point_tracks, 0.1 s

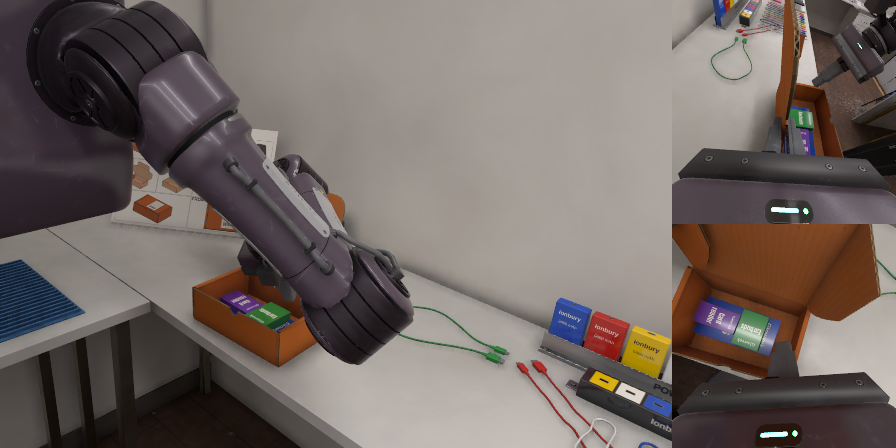R -83 123 958, 17 69 70, 96 4 -28, 0. L -144 12 1112, 50 78 -36, -63 4 -78, 6. Base. Camera 1387, 8 -93 -37
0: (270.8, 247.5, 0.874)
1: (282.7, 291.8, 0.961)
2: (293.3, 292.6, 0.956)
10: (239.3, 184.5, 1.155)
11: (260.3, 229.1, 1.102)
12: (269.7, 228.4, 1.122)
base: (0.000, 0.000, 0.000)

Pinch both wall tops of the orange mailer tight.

0: (272.2, 244.4, 0.879)
1: (267.6, 288.8, 0.969)
2: (300.6, 289.3, 0.961)
10: (239.5, 184.7, 1.156)
11: (261.5, 229.1, 1.104)
12: (268.6, 228.7, 1.120)
